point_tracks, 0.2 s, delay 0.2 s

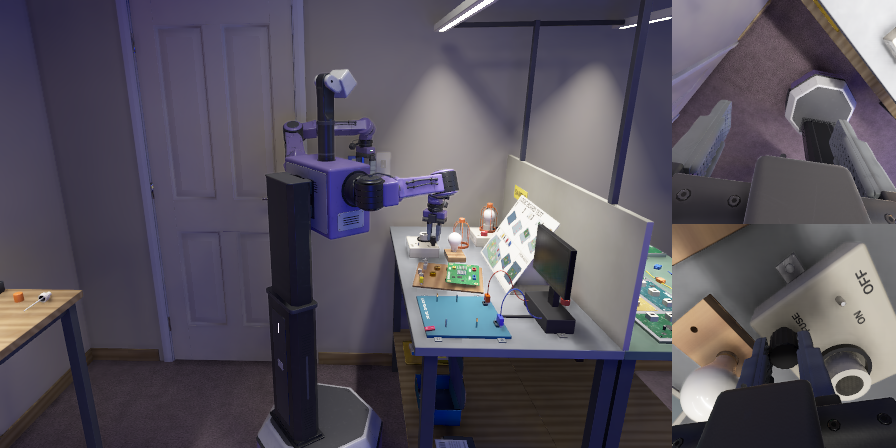R 424 59 2009, 0 96 29, -88 -13 45, 26. L 140 -248 2207, 1 96 29, 53 24 -82, 94. Base. Camera 731, -1 -96 -29
0: (434.2, 209.8, 1.974)
1: (437.8, 237.3, 1.998)
2: (427.4, 235.7, 2.019)
10: (364.6, 145.9, 2.172)
11: (371.4, 173.0, 2.160)
12: (357.6, 169.4, 2.253)
base: (0.000, 0.000, 0.000)

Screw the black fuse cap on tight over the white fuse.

0: (433.9, 209.8, 1.974)
1: (434.1, 238.0, 1.989)
2: (431.2, 235.0, 2.028)
10: (364.5, 145.9, 2.172)
11: (371.3, 173.0, 2.161)
12: (357.5, 169.4, 2.253)
